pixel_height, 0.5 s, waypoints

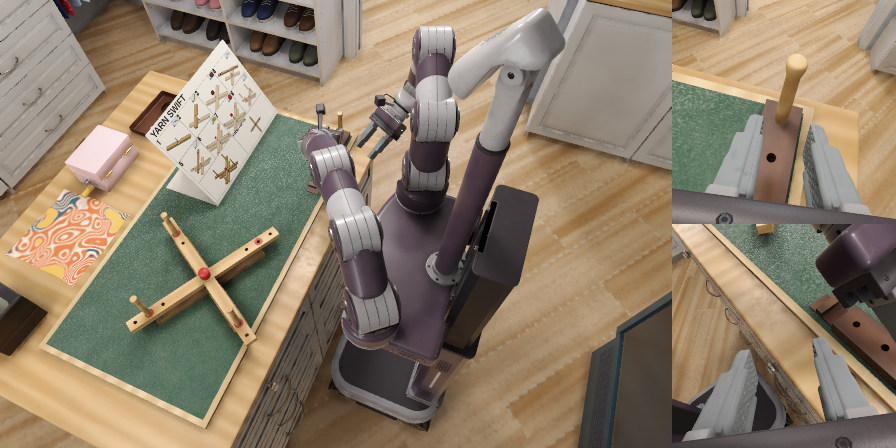R 53 1063 887, -65 58 -49, -60 1 80, 46. L -45 1098 987, 24 60 76, 95 0 -30, 34. Base. Camera 1214, -3 86 51, 100 3 0

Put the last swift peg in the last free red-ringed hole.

R365148151500500500500 L339125079502501499500 B500500500
